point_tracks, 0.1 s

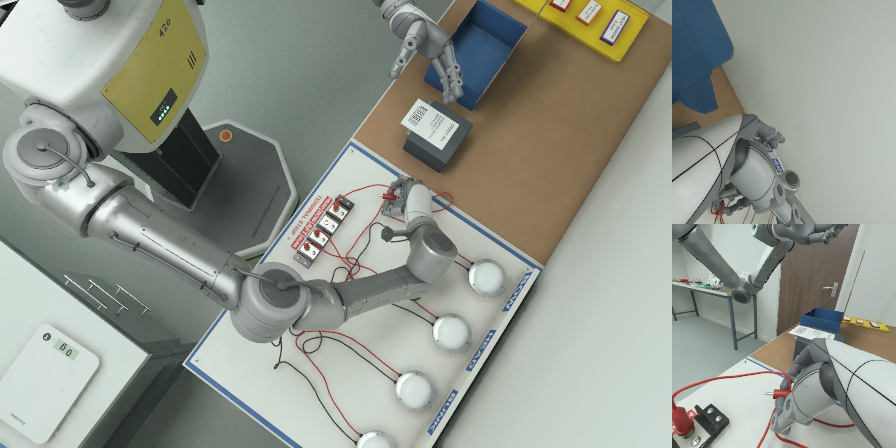R 120 -65 1087, -45 -9 89, 37 -92 9, 4, tips 17 34 122, 19 59 122, 7 49 68, -12 47 60. L 160 -252 835, -13 95 -29, -92 -23 -32, 104, tips 9 10 133, 25 -112 135, 6 -113 135, -11 -113 131. Base. Camera 1093, 2 -20 -98
0: (418.9, 197.0, 0.981)
1: (385.5, 199.4, 1.086)
2: (389.3, 189.9, 1.088)
3: (0.017, 0.034, 0.122)
4: (0.019, 0.059, 0.122)
5: (0.007, 0.049, 0.068)
6: (-0.012, 0.047, 0.060)
10: (430.6, 24.3, 0.870)
11: (394.9, 68.7, 0.815)
12: (455.0, 91.5, 0.855)
13: (0.009, 0.010, 0.133)
14: (0.025, -0.112, 0.135)
15: (0.006, -0.113, 0.135)
16: (-0.011, -0.113, 0.131)
base: (0.000, 0.000, 0.000)

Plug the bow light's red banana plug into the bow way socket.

0: (419.0, 197.3, 0.981)
1: (385.8, 198.8, 1.087)
2: (389.0, 190.8, 1.089)
3: (0.018, 0.047, 0.118)
4: (0.021, 0.047, 0.116)
10: (430.7, 24.3, 0.870)
11: (395.0, 68.8, 0.815)
12: (455.1, 91.5, 0.855)
